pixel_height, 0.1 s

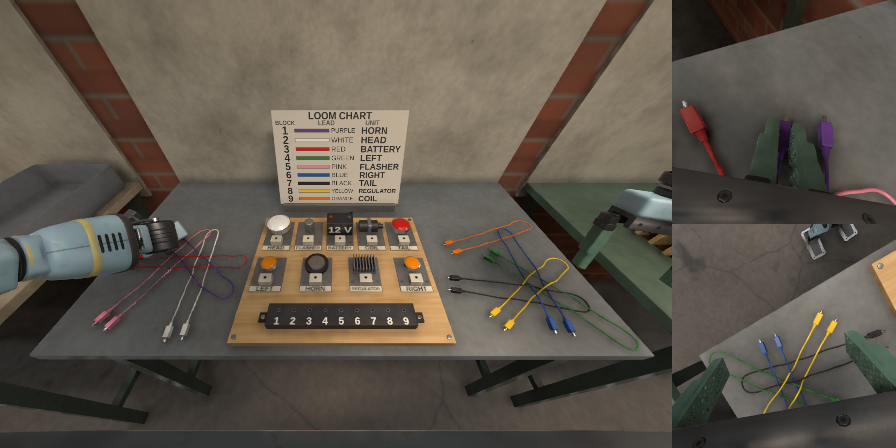R 472 307 208, -8 96 -28, -95 1 30, 110. L -534 526 461, -57 64 52, 67 -1 75, 11. Base. Head 0 45. Camera 543, 0 70 71, 100 0 0

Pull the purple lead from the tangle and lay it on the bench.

R625268236 L161238028499498498489 B500500500
